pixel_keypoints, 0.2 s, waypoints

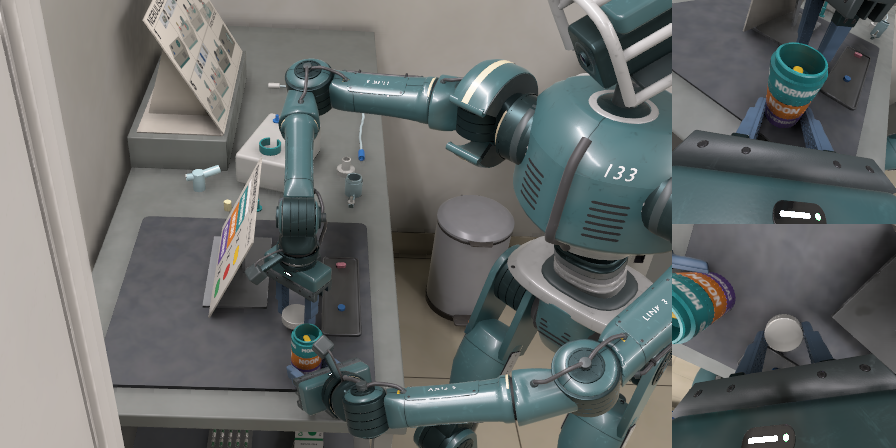R -69 155 1372, -5 80 60, -79 -40 47, 49. L -44 236 1298, -42 -13 90, 89 -24 38, 49. Base. Camera 1880, 4 -79 -61

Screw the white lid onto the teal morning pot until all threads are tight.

R467545490482631499449619484 L503747500489703499455721501 B500500500
